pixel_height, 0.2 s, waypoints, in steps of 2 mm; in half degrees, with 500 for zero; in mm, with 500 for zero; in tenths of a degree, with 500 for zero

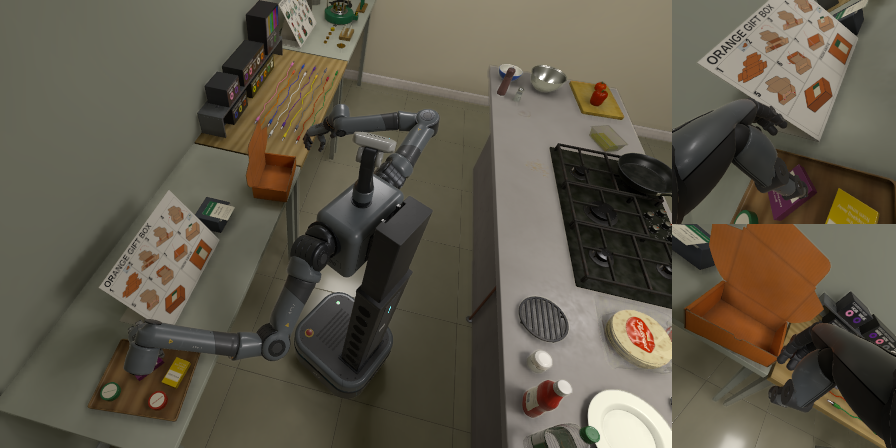R -18 1123 1337, 0 100 0, -96 0 28, 36, tips 17 21 123, 26 73 124, 6 73 125, -15 74 121. L -489 1186 442, -4 99 11, 60 11 -79, 84, tips 17 3 123, 28 -97 125, 6 -97 125, -17 -97 121. Base. Camera 2161, 6 78 62, 100 -7 0

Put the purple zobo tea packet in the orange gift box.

R313147519500500500501t500500500i500500500m500500499r500500500 L144353474491489497500t500500500i500500500m500501500r500500500 B500500500
